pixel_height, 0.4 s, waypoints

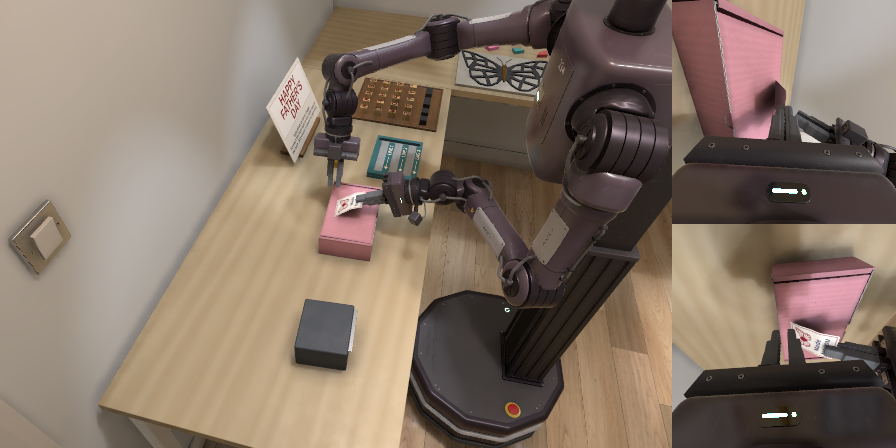R 14 820 906, -5 95 -31, 98 0 -17, 10. L 83 829 848, -91 38 16, -37 -93 7, 0. Base. Camera 939, 2 74 68, 100 -2 0

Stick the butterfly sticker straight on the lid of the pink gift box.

R337189110510500499500 L363204095500499500501 B500500500
